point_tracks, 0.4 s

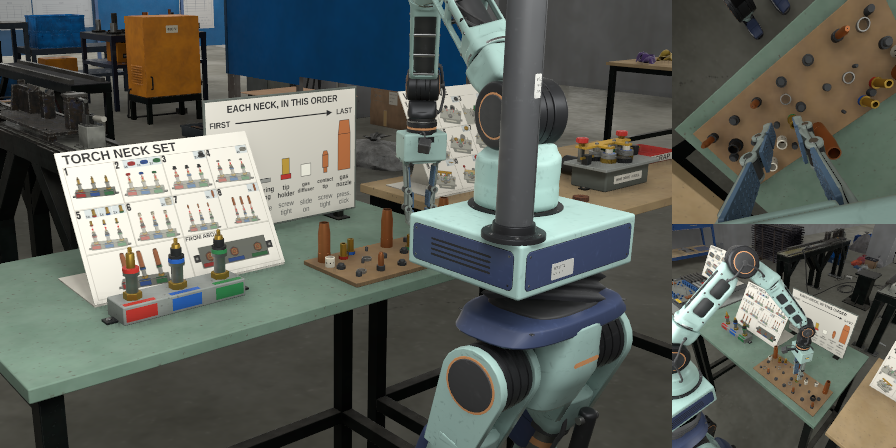R 180 -21 1864, 0 96 27, -97 6 -24, 30. Base. Camera 586, 0 -96 -28
0: (419.7, 159.2, 1.832)
1: (428.7, 212.8, 1.870)
2: (407.2, 214.1, 1.858)
base: (0.000, 0.000, 0.000)

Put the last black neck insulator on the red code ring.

0: (455.8, 166.1, 1.889)
1: (464.2, 218.0, 1.927)
2: (442.9, 219.0, 1.919)
